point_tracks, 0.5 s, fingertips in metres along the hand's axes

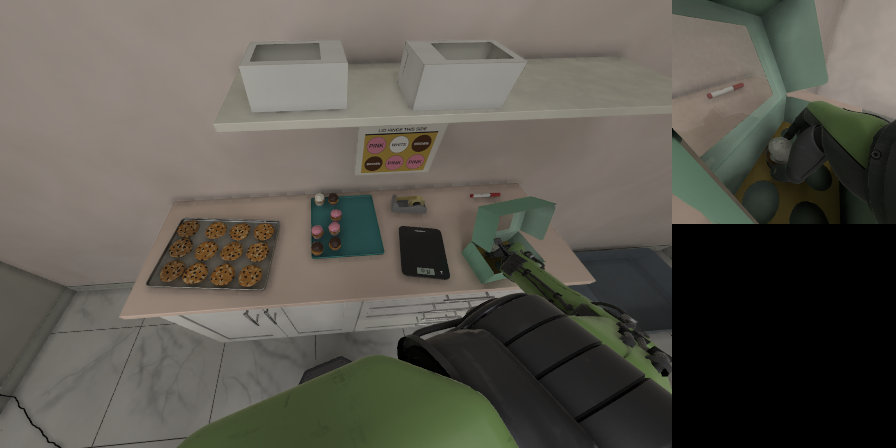R 588 100 830, -8 13 99, 94 -32 12, 23, tips 15 20 124, 16 73 125, 6 44 71, -10 40 63. Base. Camera 765, 0 -59 -80
0: (523.1, 249.4, 0.712)
1: (488.7, 251.8, 0.828)
2: (498.6, 247.9, 0.833)
3 thumb: (0.015, 0.020, 0.124)
4 index: (0.016, 0.073, 0.125)
5 middle: (0.006, 0.044, 0.071)
6 ring: (-0.010, 0.040, 0.063)
base: (0.000, 0.000, 0.000)

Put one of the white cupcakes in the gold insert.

0: (523.0, 249.5, 0.713)
1: (488.4, 252.0, 0.829)
2: (498.7, 248.0, 0.834)
3 thumb: (0.015, 0.018, 0.124)
4 index: (0.016, 0.075, 0.125)
